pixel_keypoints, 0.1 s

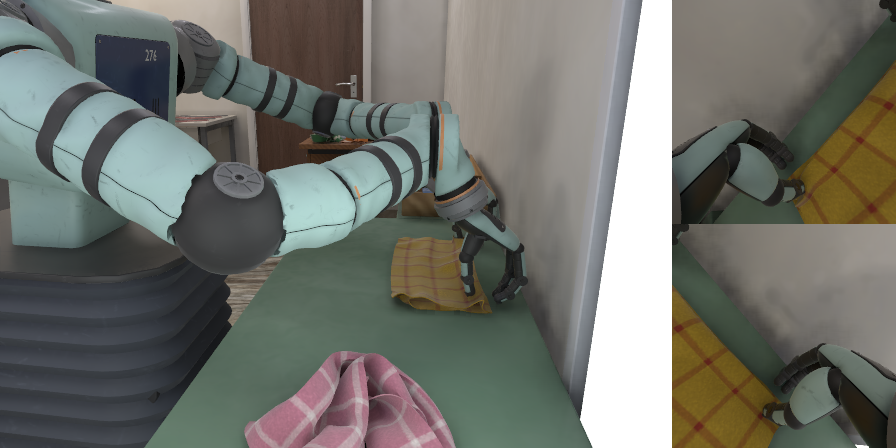R 193 85 659, -11 95 30, 99 13 -6, 22, tips 12 22 105, 18 57 106, 4 57 105. L 230 21 870, -10 95 31, -97 -17 19, 23, tips 12 -22 104, 18 -57 106, 4 -57 105. Base. Camera 297, -1 -96 -29

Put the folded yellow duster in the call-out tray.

R663454496629585497666591495t500498500i500502500m500502500 L644407498619507498647512496t500502500i500499500m500499500 B500500500
